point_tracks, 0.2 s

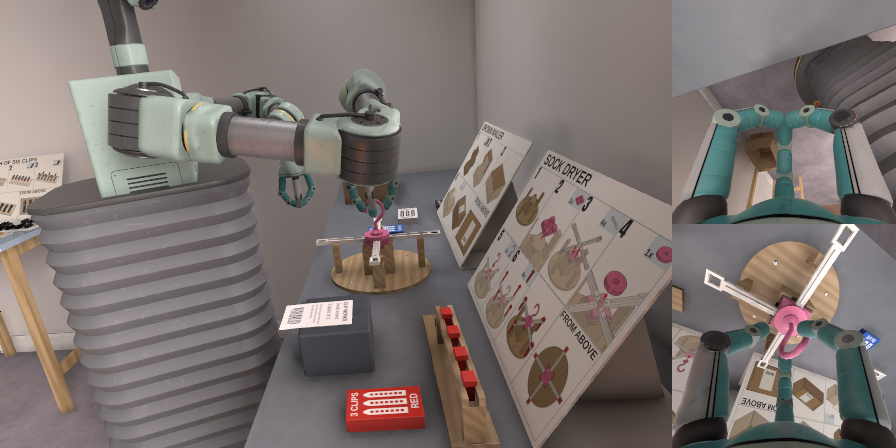R 81 -38 962, 12 94 32, 14 -33 93, 40, tips 0 -27 147, 24 11 146, -24 16 147. L -102 -49 1241, 12 94 30, 13 29 -95, 0, tips 0 8 133, 7 -3 133, -7 -3 134. Base. Camera 431, -12 -94 -31
0: (367.0, 150.4, 0.924)
1: (371.7, 209.5, 0.934)
2: (373.3, 201.4, 0.990)
3: (0.000, -0.027, 0.147)
4: (0.024, 0.011, 0.146)
5: (-0.024, 0.016, 0.147)
10: (292.1, 163.2, 1.205)
11: (298.9, 206.3, 1.232)
12: (298.5, 204.6, 1.251)
13: (0.000, 0.008, 0.133)
14: (0.007, -0.003, 0.133)
15: (-0.007, -0.003, 0.134)
base: (0.000, 0.000, 0.000)

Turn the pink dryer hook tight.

0: (366.5, 151.9, 0.926)
1: (369.0, 210.9, 0.937)
2: (374.4, 203.0, 0.989)
4: (0.023, 0.016, 0.147)
5: (-0.022, 0.012, 0.146)
10: (292.1, 163.2, 1.204)
11: (298.9, 206.4, 1.231)
12: (298.5, 204.5, 1.251)
13: (0.000, 0.005, 0.131)
14: (0.002, -0.001, 0.130)
15: (-0.002, -0.002, 0.131)
